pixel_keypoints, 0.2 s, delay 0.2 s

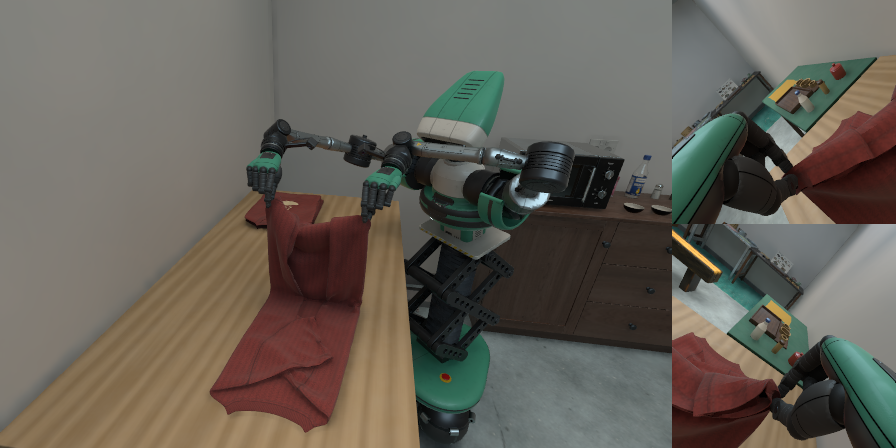R -168 -52 899, -7 100 4, -6 4 -100, 0, tips 15 40 123, 16 55 124, 7 45 62, -10 43 56, -22 42 51. L 75 -15 863, -22 97 9, 42 1 91, 0, tips 16 -39 123, 16 -55 124, 7 -45 63, -10 -43 56, -22 -42 51. Base. Camera 1434, 4 -91 -42

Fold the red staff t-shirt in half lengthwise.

R435395501433467501431467501t501508497i501491497m500500501r499500500l501499501 L542416502531489501529488501t501490496i502510496m500501501r500500500l501501501 B500500500
